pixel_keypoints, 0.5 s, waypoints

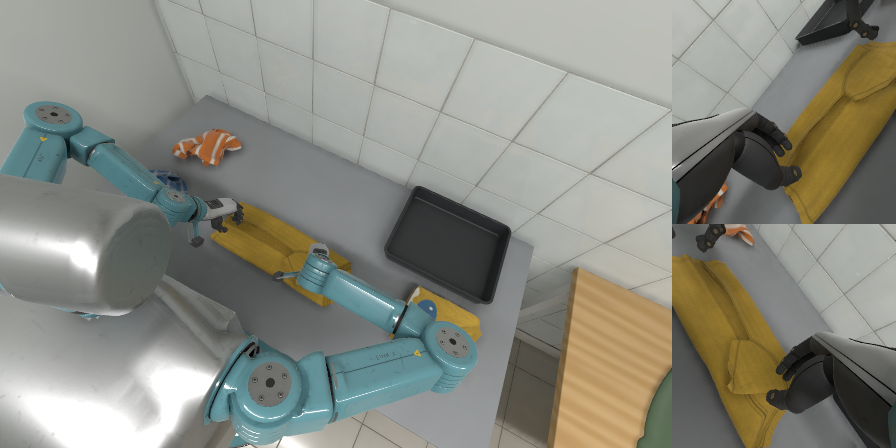R -60 129 857, -11 57 81, 15 -80 58, 26, tips 15 26 124, 21 67 125, 4 67 126. L -309 2 895, -8 47 88, -69 61 -39, 26, tips 15 -26 124, 21 -68 125, 4 -68 125. Base. Camera 1692, 7 -47 -88

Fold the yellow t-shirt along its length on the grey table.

R500518518501559527493535521t500500500i500500500m500500500 L415502453412534463432529453t500500500i500501500m500500500 B500500500
